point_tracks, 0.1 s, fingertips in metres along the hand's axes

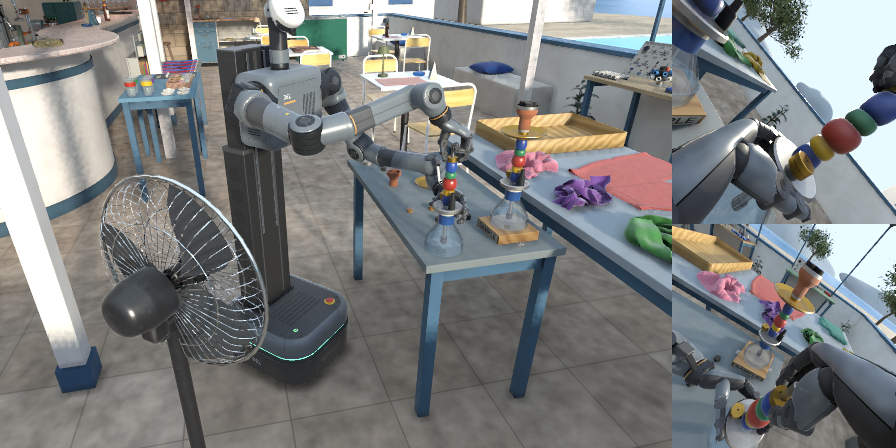R 356 -204 1435, 0 86 52, 99 -6 10, 25, tips 17 24 124, 25 65 125, 6 65 124, -13 40 66. L 357 -52 1526, -51 47 -72, -86 -32 40, 80, tips 19 -1 126, 29 -105 124, 6 -88 125, -17 -97 121. Base. Camera 1492, -1 -89 -45
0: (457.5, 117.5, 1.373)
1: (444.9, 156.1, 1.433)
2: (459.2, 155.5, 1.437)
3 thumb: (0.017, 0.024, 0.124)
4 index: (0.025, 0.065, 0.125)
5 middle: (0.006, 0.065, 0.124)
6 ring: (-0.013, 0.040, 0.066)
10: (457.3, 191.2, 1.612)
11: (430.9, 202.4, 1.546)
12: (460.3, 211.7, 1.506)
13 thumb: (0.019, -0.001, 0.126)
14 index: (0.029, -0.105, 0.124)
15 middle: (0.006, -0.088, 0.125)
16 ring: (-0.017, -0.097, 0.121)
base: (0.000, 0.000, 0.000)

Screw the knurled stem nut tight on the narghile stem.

0: (456.9, 117.8, 1.373)
1: (447.7, 155.9, 1.436)
2: (456.8, 156.3, 1.433)
3 thumb: (0.020, 0.058, 0.111)
4 index: (0.024, 0.049, 0.119)
5 middle: (0.006, 0.052, 0.118)
6 ring: (-0.013, 0.040, 0.064)
10: (457.1, 192.2, 1.614)
11: (432.9, 204.1, 1.545)
12: (457.9, 212.2, 1.511)
13 thumb: (0.022, -0.041, 0.124)
14 index: (0.025, -0.076, 0.129)
